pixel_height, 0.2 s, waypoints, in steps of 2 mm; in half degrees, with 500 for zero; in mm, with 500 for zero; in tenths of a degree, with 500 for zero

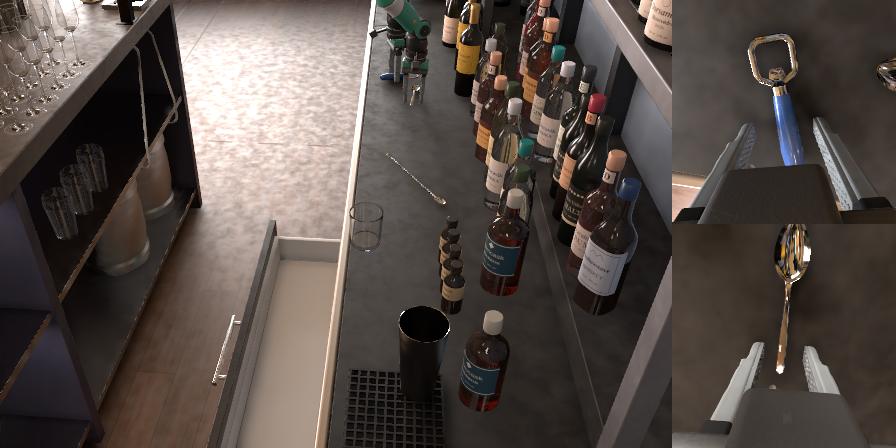R 252 998 1997, 0 100 0, 98 0 -21, 40. L 203 993 2183, 0 100 0, 21 0 -98, 60. Base. Camera 1880, 0 60 80, 100 0 0

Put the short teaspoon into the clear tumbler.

R411099441500500500460 L393073444500500500460 B500500500
